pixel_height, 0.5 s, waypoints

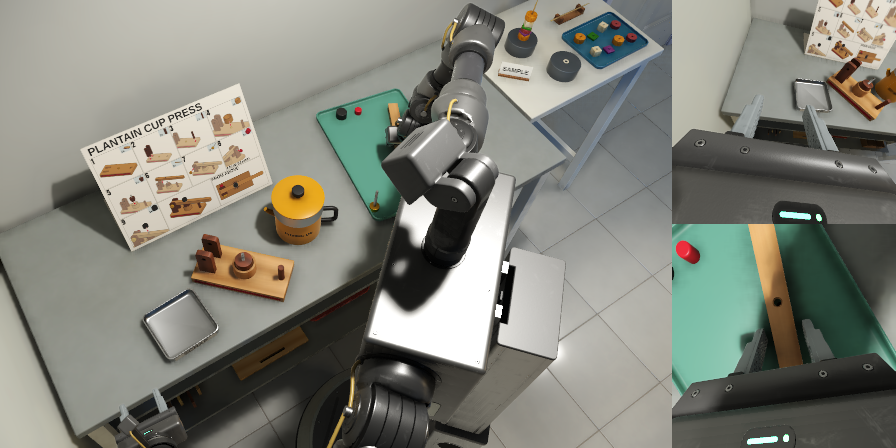R 256 1410 1168, -4 88 47, 100 0 9, 48. L -314 1203 335, -43 50 75, 87 1 49, 54. Base. Camera 1435, 4 85 53, 100 -5 0

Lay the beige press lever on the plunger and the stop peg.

R399141026500500500452 L140403233 B500500500
